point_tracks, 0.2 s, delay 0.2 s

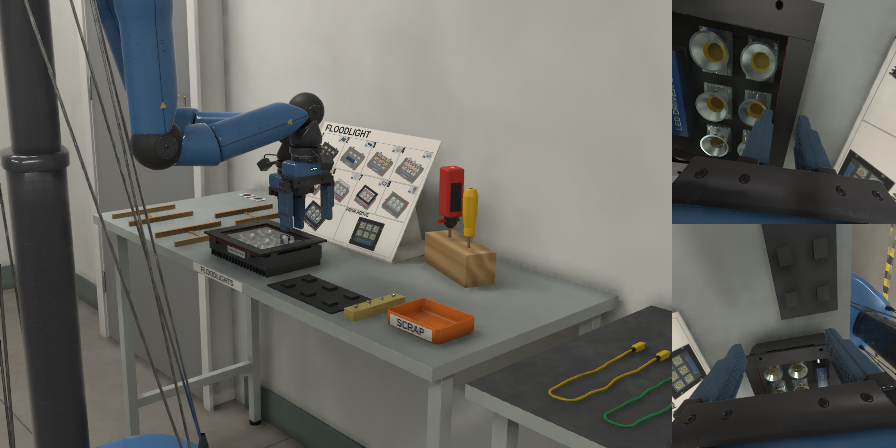R -60 -14 1715, 0 97 26, -77 17 -61, 94. L -103 1 1898, 0 97 26, 78 -16 61, 28. Base. Camera 557, 0 -97 -26
0: (305.6, 160.1, 1.684)
1: (327.4, 212.1, 1.750)
2: (284.4, 220.9, 1.680)
10: (290.3, 172.9, 1.867)
11: (299.3, 221.8, 1.913)
12: (282.4, 225.2, 1.884)
base: (0.000, 0.000, 0.000)

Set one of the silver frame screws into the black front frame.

0: (338.5, 178.6, 1.625)
1: (349.8, 234.1, 1.674)
2: (327.1, 239.2, 1.637)
10: (266.3, 164.0, 1.879)
11: (275.7, 212.8, 1.925)
12: (258.6, 216.0, 1.895)
